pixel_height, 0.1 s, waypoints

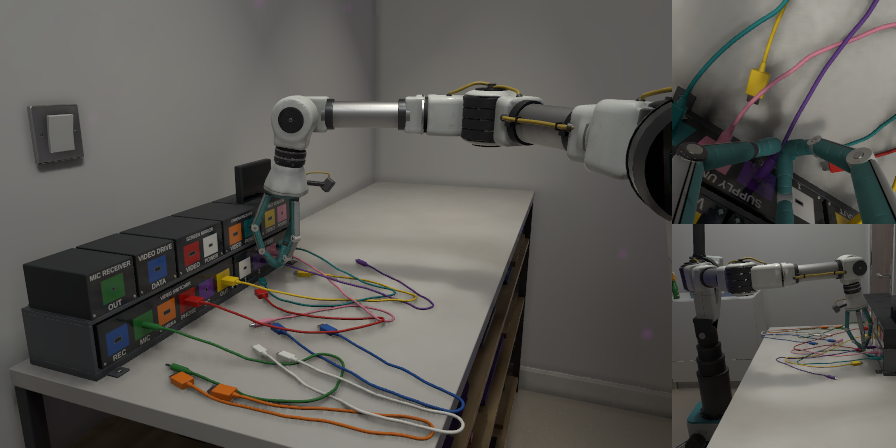R -122 347 1041, -16 99 7, -34 1 -94, 0, tips 0 -9 199, 3 2 199, -4 3 198. Base. Camera 393, 0 25 97, 100 1 0

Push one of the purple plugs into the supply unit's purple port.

R273259048500500501533t500523490i471483483m526484486 B500500500
